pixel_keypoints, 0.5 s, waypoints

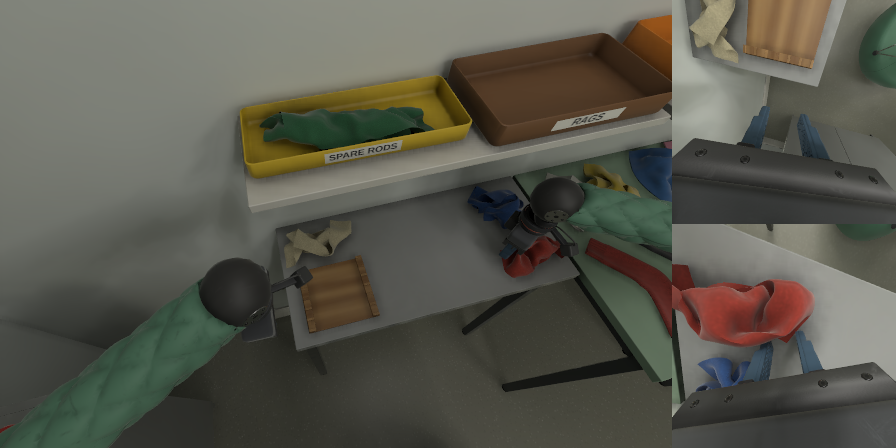R 437 62 795, 3 52 85, -71 61 -35, 33. L -129 165 599, 0 37 93, 21 91 -36, 40. Base. Camera 748, -3 -52 -85

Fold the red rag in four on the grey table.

R696506511677532509667552510 L417614500 B500500500
